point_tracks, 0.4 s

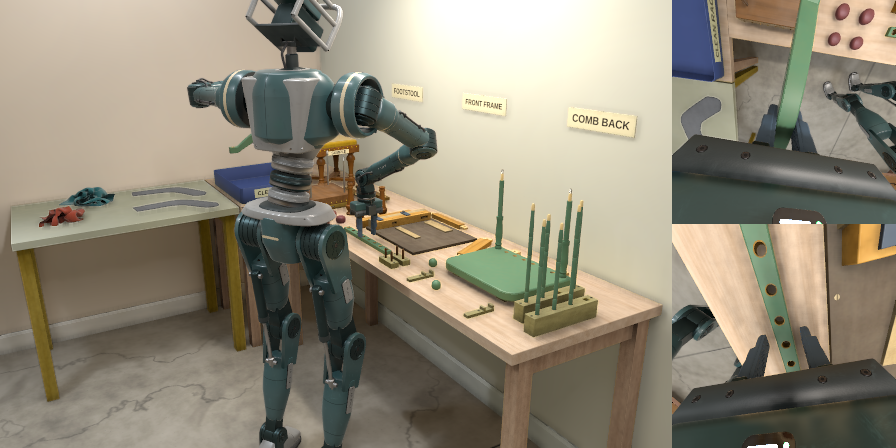R 112 31 2229, 3 95 30, 89 -16 42, 44. L -282 -361 2468, 4 95 31, 38 28 -89, 19. Base. Camera 765, -3 -95 -31
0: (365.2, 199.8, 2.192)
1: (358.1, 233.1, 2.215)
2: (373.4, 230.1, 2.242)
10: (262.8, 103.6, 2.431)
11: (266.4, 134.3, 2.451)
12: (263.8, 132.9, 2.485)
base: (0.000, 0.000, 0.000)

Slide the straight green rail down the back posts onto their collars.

0: (365.0, 200.5, 2.194)
1: (357.9, 233.7, 2.217)
2: (373.2, 230.7, 2.243)
10: (262.8, 103.5, 2.430)
11: (265.8, 133.9, 2.459)
12: (264.4, 133.1, 2.477)
